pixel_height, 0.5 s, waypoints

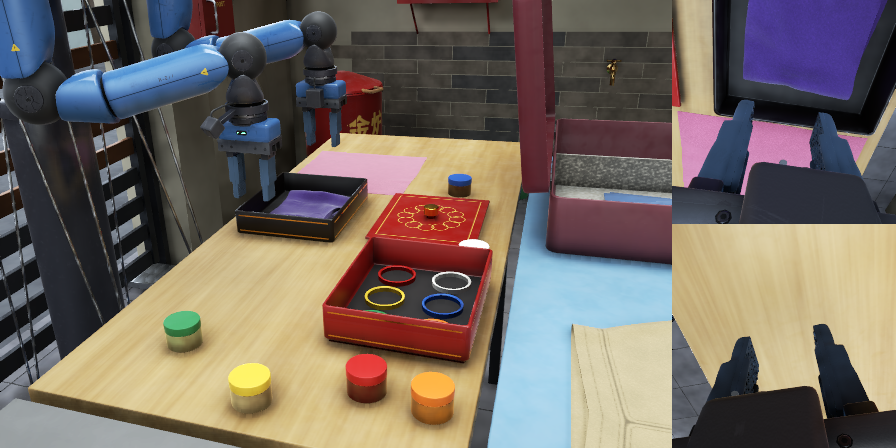R -154 373 1034, -1 100 0, 94 1 -35, 45. L -41 372 1338, 0 100 0, -94 0 34, 45. Base. Camera 526, -1 39 92, 100 4 0

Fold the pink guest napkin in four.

R253189153500500500500 L322138153500500500500 B501602499
